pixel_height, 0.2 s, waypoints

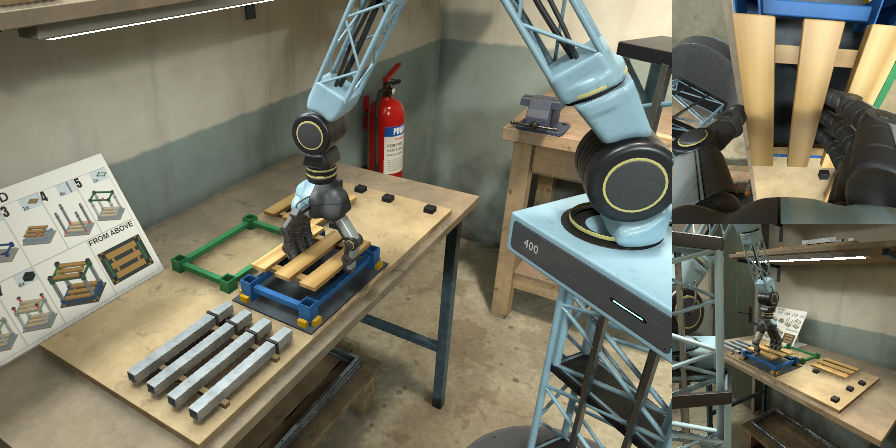R -36 619 1018, 0 100 1, -83 0 55, 95, tips 0 -61 176, 30 58 178, 0 57 178, -30 57 178. Base. Camera 718, -1 47 88, 100 2 0

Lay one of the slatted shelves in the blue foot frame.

R323256094499500500485t500523499i500488500m500487500r500488500 B500500500
